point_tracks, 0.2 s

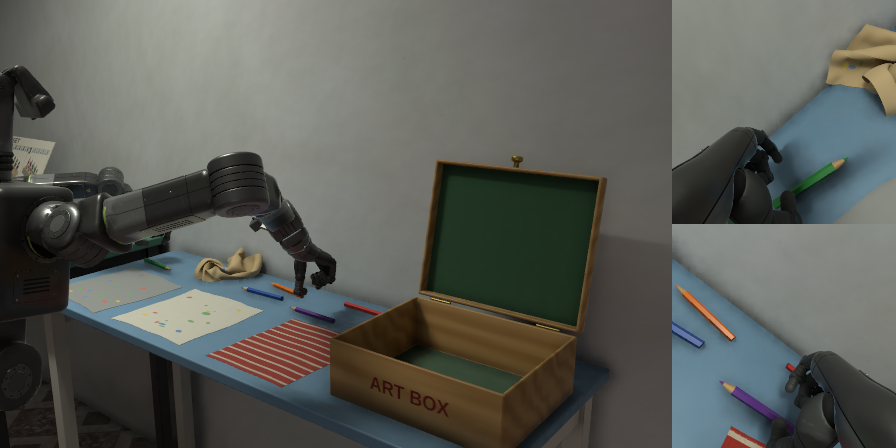R -55 160 1626, 1 97 24, 65 -19 73, 19, tips 17 22 107, 17 70 108, 6 44 74, -10 40 66, -21 39 60. L -523 62 2020, 1 97 25, -71 18 -68, 23, tips 17 -25 106, 15 -82 116, 6 -44 75, -10 -40 66, -21 -39 59. Base. Camera 615, -1 -97 -25
0: (310.3, 242.3, 1.597)
1: (305.4, 294.9, 1.611)
2: (317.0, 290.4, 1.640)
3: (0.017, 0.022, 0.107)
4: (0.017, 0.070, 0.108)
5: (0.006, 0.044, 0.074)
6: (-0.010, 0.040, 0.066)
7: (-0.021, 0.039, 0.060)
10: (148.9, 203.8, 1.991)
11: (145.3, 246.2, 2.006)
12: (158.6, 243.2, 2.035)
13: (0.017, -0.025, 0.106)
14: (0.015, -0.082, 0.116)
15: (0.006, -0.044, 0.075)
16: (-0.010, -0.040, 0.066)
17: (-0.021, -0.039, 0.059)
base: (0.000, 0.000, 0.000)

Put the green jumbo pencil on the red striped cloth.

0: (310.4, 243.1, 1.597)
1: (305.8, 295.5, 1.612)
2: (316.9, 291.2, 1.640)
3: (0.017, 0.023, 0.107)
4: (0.018, 0.068, 0.108)
6: (-0.011, 0.040, 0.066)
10: (148.5, 205.4, 1.993)
11: (145.8, 247.6, 2.010)
12: (157.3, 245.0, 2.036)
13: (0.017, -0.027, 0.106)
14: (0.016, -0.073, 0.107)
16: (-0.010, -0.040, 0.067)
